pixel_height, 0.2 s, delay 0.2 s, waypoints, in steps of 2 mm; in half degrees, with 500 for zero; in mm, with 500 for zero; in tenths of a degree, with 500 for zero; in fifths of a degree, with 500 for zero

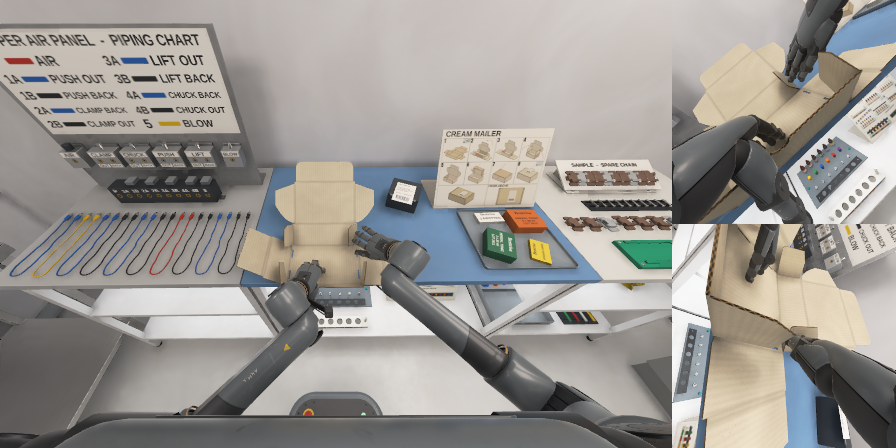R 148 616 409, 33 88 34, -72 0 70, 29, tips 58 103 74, 33 143 97, 6 153 101, -22 145 97. L -63 644 309, 4 99 10, -16 11 -98, 96, tips 17 13 122, 29 -106 123, 6 -109 124, -18 -107 121. Base. Head 0 49. Camera 1515, 0 75 66, 100 0 0

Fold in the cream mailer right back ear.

R372252444506499494500t500500500i500500500m500500500r500499501 L315289429493500500493t500498501i500503501m500507502r500503500 B500500500 E500500
